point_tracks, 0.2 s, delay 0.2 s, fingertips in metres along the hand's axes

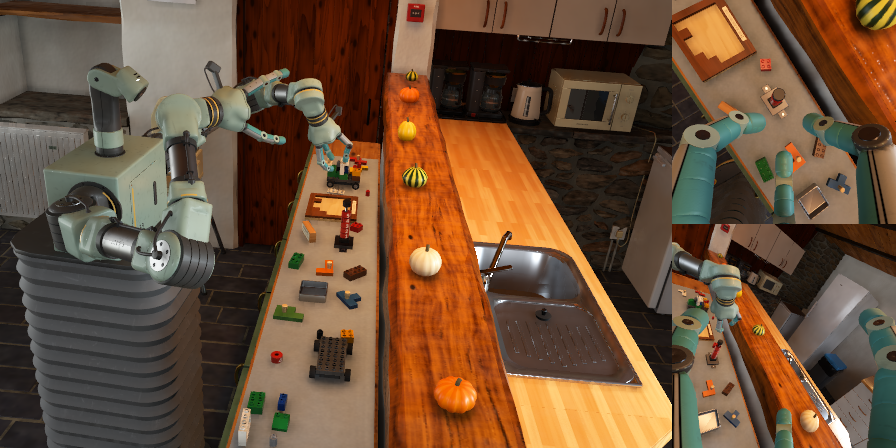R -146 -257 1377, 63 -24 74, 77 29 -57, 142, tips 0 -82 147, 71 41 147, -71 41 147. L -2 -187 1887, 31 68 66, 95 -19 -24, 41, tips 0 29 147, 25 -14 147, -24 -14 147. Base. Camera 960, 6 -90 -44
0: (224.3, 108.9, 1.288)
1: (240.7, 96.2, 1.423)
2: (294.5, 110.3, 1.331)
3 thumb: (0.000, -0.082, 0.147)
4 index: (0.071, 0.041, 0.147)
5 middle: (-0.071, 0.041, 0.147)
10: (321.2, 127.6, 1.807)
11: (344.1, 157.3, 1.879)
12: (324.6, 161.7, 1.894)
13 thumb: (0.000, 0.029, 0.147)
14 index: (0.025, -0.014, 0.147)
15 middle: (-0.024, -0.014, 0.147)
base: (0.000, 0.000, 0.000)

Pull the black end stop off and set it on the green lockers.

0: (224.2, 109.0, 1.288)
1: (240.7, 96.3, 1.423)
2: (294.5, 110.2, 1.331)
10: (336.0, 139.0, 1.861)
11: (350.0, 172.1, 1.935)
12: (330.3, 176.0, 1.929)
15 middle: (-0.025, -0.014, 0.147)
